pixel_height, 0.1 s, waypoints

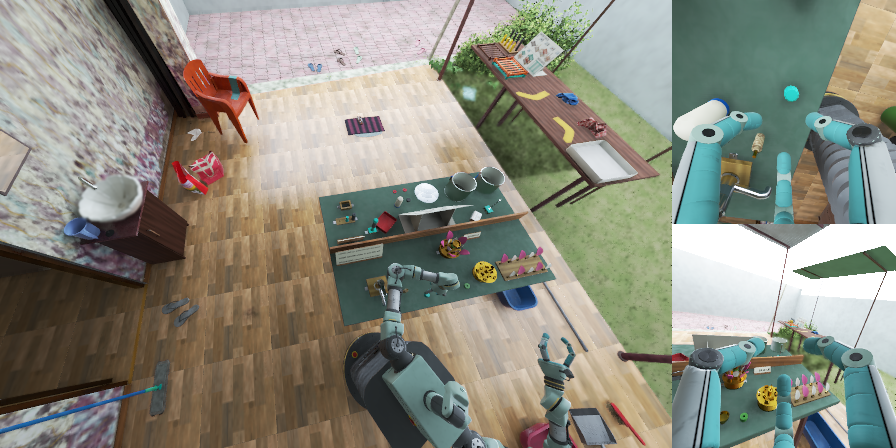R 935 1048 -9, 25 -13 96, 93 30 -20, 52, tips 0 -34 147, 29 17 147, -29 17 147. L 625 1418 259, 0 100 0, 81 0 -58, 57, tips 0 37 147, 32 -18 147, -32 -18 147. Base. Camera 1570, 2 89 45, 100 -2 0

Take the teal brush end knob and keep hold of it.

R551338521500500501501t500500500i500500500m500500499 L430291091500500500491t500493499i494504499m506504499 B501500500
